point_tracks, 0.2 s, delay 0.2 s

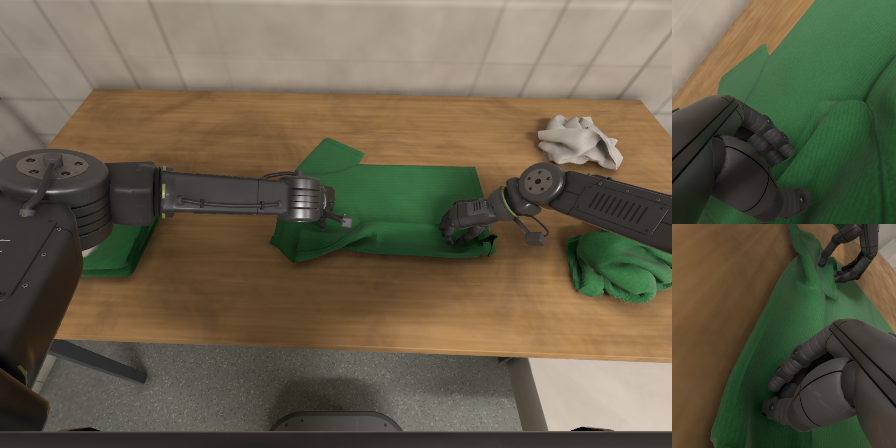R 252 33 682, 0 57 82, -98 -16 12, 6, tips 13 30 105, 18 48 106, 3 49 105, -11 49 102, -23 51 92. L -24 -14 712, 0 57 82, -24 80 -55, 26, tips 13 -19 105, 17 -57 105, 4 -58 105, -11 -58 102, -23 -59 92. Base. Head 0 55. Camera 1394, 0 -57 -82
0: (474.4, 203.4, 0.583)
1: (460.7, 239.8, 0.680)
2: (448.2, 237.7, 0.683)
3: (0.013, 0.030, 0.105)
4: (0.018, 0.048, 0.106)
5: (0.003, 0.049, 0.105)
6: (-0.011, 0.049, 0.102)
7: (-0.023, 0.051, 0.092)
10: (322.5, 179.6, 0.613)
11: (321.5, 225.1, 0.699)
12: (326.9, 208.7, 0.725)
13: (0.013, -0.019, 0.105)
14: (0.017, -0.057, 0.105)
15: (0.004, -0.058, 0.105)
16: (-0.011, -0.058, 0.102)
17: (-0.023, -0.059, 0.092)
base: (0.000, 0.000, 0.000)
head: (-0.001, 0.960)

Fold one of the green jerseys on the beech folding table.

0: (474.6, 203.8, 0.584)
1: (461.3, 240.1, 0.681)
2: (448.0, 238.0, 0.684)
4: (0.018, 0.050, 0.106)
5: (0.003, 0.050, 0.105)
10: (322.0, 182.1, 0.611)
11: (321.9, 225.0, 0.700)
12: (325.7, 213.3, 0.718)
13: (0.013, -0.027, 0.105)
14: (0.017, -0.051, 0.105)
15: (0.004, -0.051, 0.105)
16: (-0.011, -0.051, 0.102)
17: (-0.023, -0.053, 0.092)
